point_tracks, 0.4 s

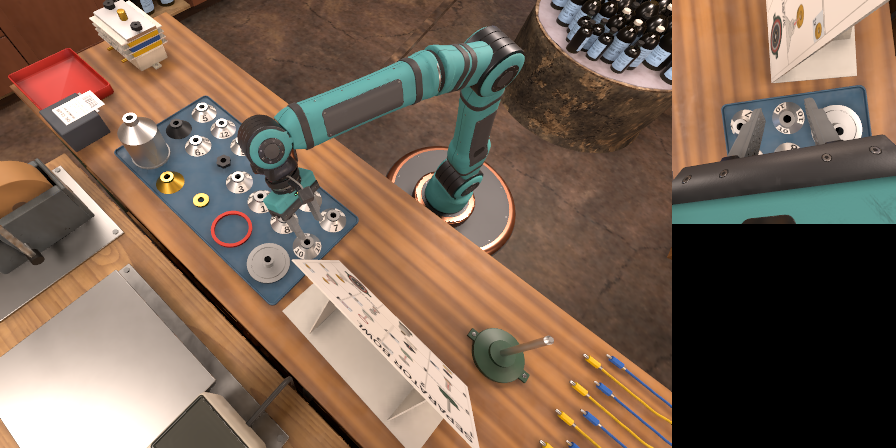R -61 2 804, 32 68 66, -61 68 -41, 50. Base. Camera 874, 8 -46 -88
0: (286.3, 183.8, 0.724)
1: (317.8, 213.6, 0.818)
2: (297.7, 234.9, 0.789)
base: (0.000, 0.000, 0.000)

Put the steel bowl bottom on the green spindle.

0: (258.4, 197.4, 0.775)
1: (290.8, 234.6, 0.846)
2: (264.2, 248.9, 0.824)
